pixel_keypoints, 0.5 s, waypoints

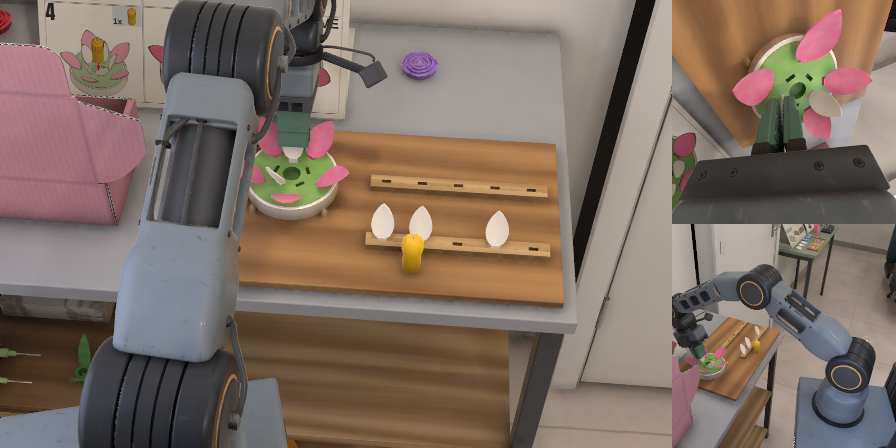R -53 -113 1380, -3 88 48, -8 48 -87, 5. Camera 1069, 0 -64 -77

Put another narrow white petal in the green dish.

R458234503459361505456378499
